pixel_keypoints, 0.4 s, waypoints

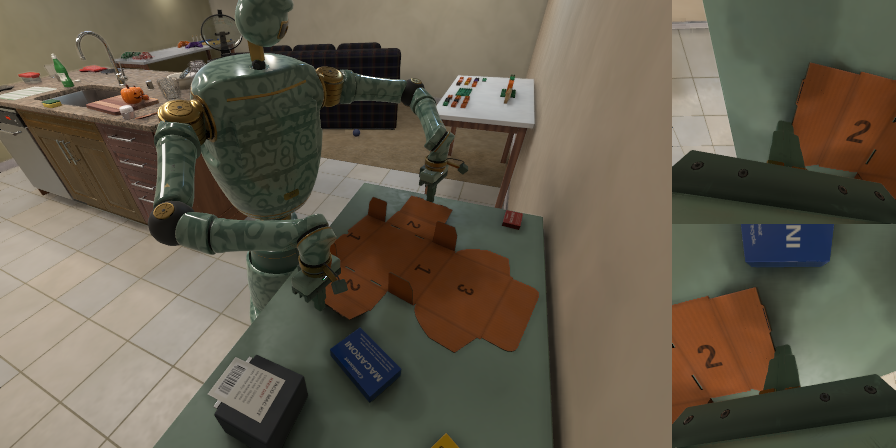R -39 191 752, 3 80 59, -64 47 -60, 0. L 323 -85 1086, 5 80 60, -64 49 -59, 0. Base. Camera 638, -5 -80 -60

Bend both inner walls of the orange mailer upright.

R483550499490601500484609500 L595412482589462483592458483 B500500500
